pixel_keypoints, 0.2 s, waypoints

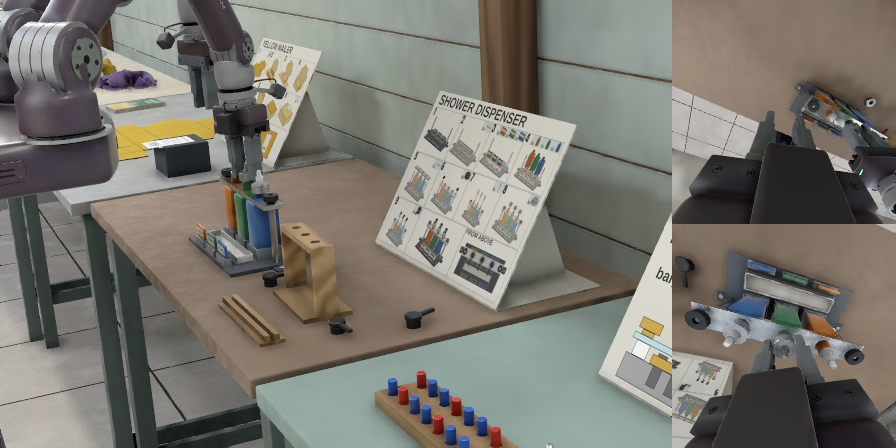R -162 -96 2042, 10 95 29, -76 -12 64, 31. L -253 -239 2187, 8 96 28, 65 17 -74, 28. Base. Camera 615, -7 -96 -28

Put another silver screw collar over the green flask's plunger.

R403326500415423505407421496 L364225500 B500500500
